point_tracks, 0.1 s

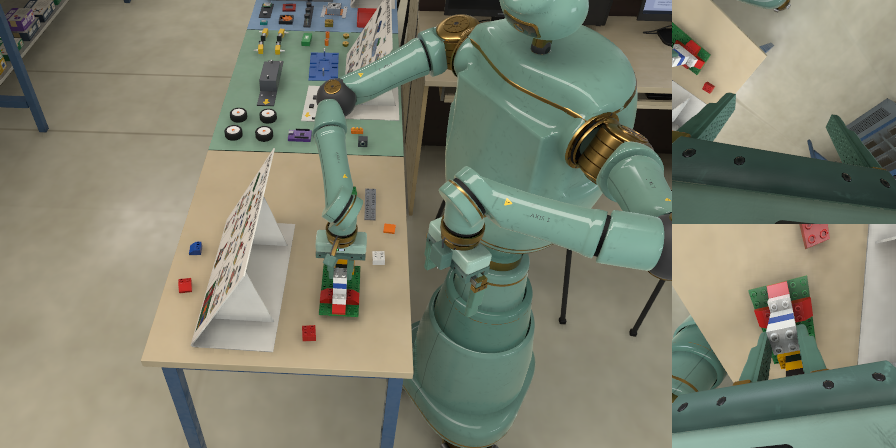R 10 115 1451, -1 71 70, -100 -5 3, 31. L 200 108 1088, -1 72 70, 47 62 -63, 110. Base. Camera 1213, 0 -71 -70
0: (340.4, 236.6, 1.366)
1: (350.1, 272.8, 1.450)
2: (328.6, 271.6, 1.452)
10: (459.3, 236.4, 1.004)
11: (472.0, 310.5, 1.047)
12: (428.3, 260.1, 1.129)
base: (0.000, 0.000, 0.000)

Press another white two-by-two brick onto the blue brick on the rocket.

0: (340.3, 236.2, 1.366)
1: (347.7, 272.3, 1.450)
2: (330.8, 271.4, 1.452)
10: (459.4, 236.4, 1.004)
11: (472.0, 310.5, 1.047)
12: (428.3, 260.1, 1.129)
